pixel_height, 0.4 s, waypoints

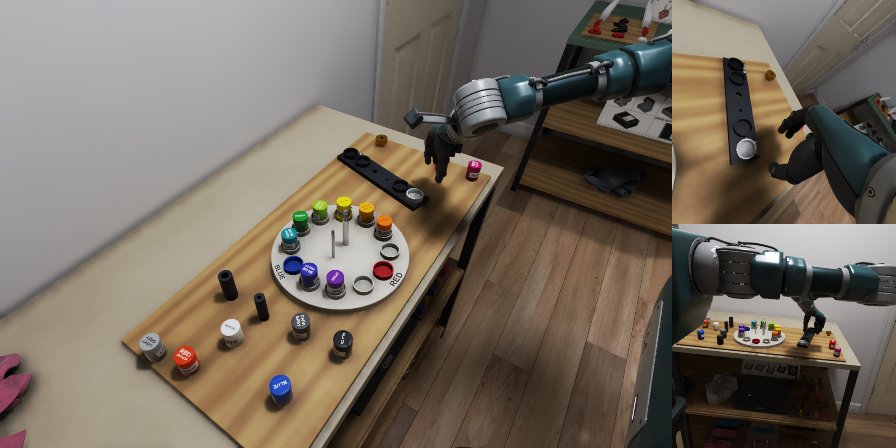R 208 512 684, 0 100 0, -4 0 100, 48, tips 15 15 124, 24 79 126, 6 79 125, -10 41 66, -22 39 59. Base. Camera 609, -1 71 71, 100 1 0

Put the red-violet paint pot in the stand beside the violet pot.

R478152084500498500501t500500500i500500500m500500500r500500500l500500500 B500500500
